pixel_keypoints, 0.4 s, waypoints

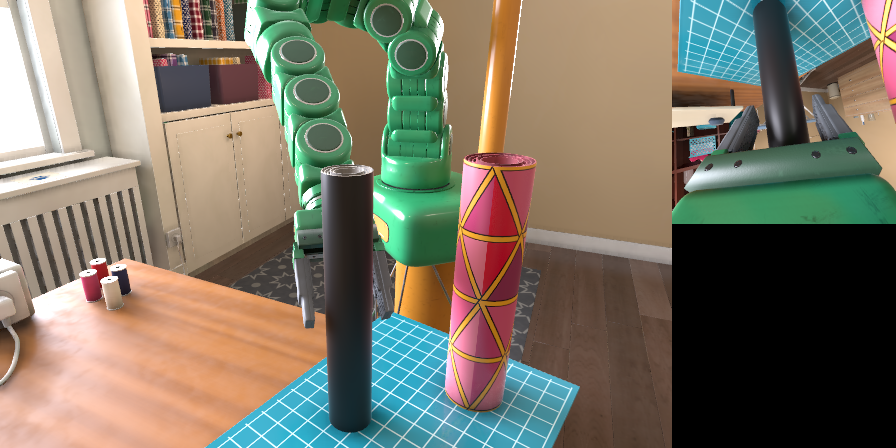R 13 96 485, 15 86 -49, 98 -8 15, 76. Camera 409, -2 -94 -35

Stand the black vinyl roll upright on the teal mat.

R494472517459612516557595521
